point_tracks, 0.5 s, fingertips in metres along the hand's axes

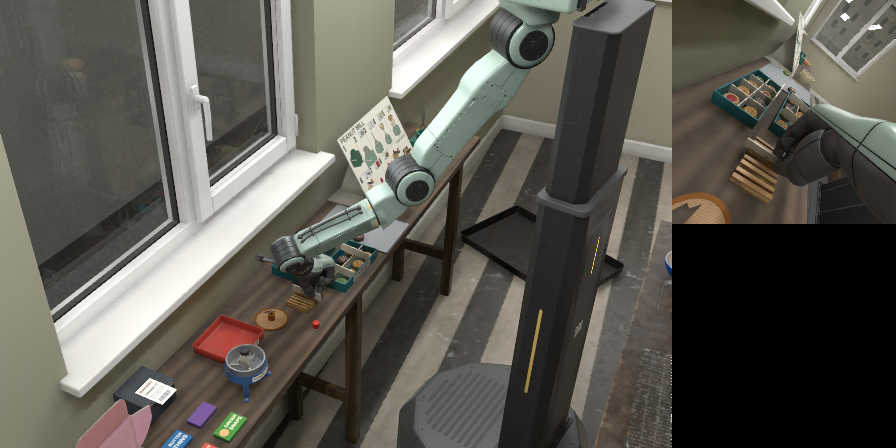R -60 182 2044, 5 79 61, 51 -54 67, 0, tips 20 48 148, 31 63 149, 8 64 149, -13 49 75. Camera 1321, -1 -83 -55
0: (309.8, 256.2, 1.971)
1: (310.8, 292.3, 2.037)
2: (314.7, 287.8, 2.051)
3 thumb: (0.020, 0.048, 0.148)
4 index: (0.031, 0.063, 0.149)
5 middle: (0.008, 0.064, 0.149)
6 ring: (-0.013, 0.049, 0.075)

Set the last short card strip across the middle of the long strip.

0: (317.5, 235.8, 1.964)
1: (318.3, 272.7, 2.031)
2: (322.1, 268.3, 2.044)
3 thumb: (0.023, 0.070, 0.138)
4 index: (0.028, 0.052, 0.145)
5 middle: (0.007, 0.053, 0.144)
6 ring: (-0.013, 0.050, 0.070)
